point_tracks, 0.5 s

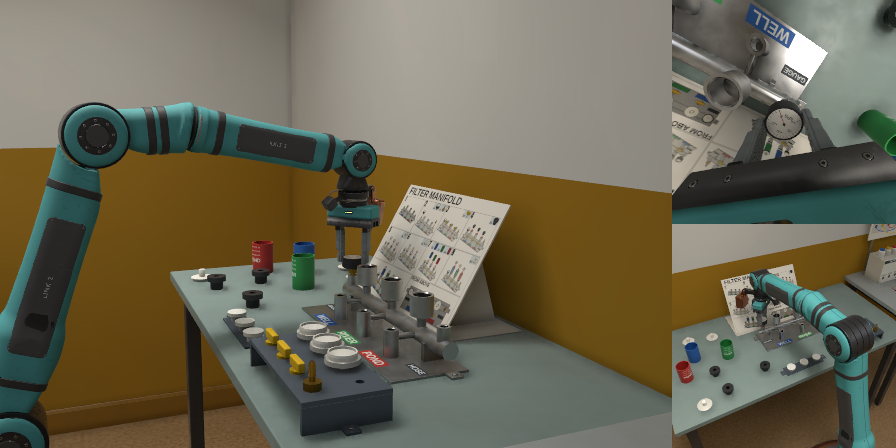R 39 76 1545, 0 99 16, -90 -7 44, 49. Camera 439, 0 -99 -16
0: (352.3, 204.2, 1.526)
1: (365.8, 257.7, 1.530)
2: (338.5, 254.8, 1.560)

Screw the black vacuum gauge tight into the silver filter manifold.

0: (351.8, 203.8, 1.526)
1: (364.6, 257.1, 1.531)
2: (339.6, 254.7, 1.559)
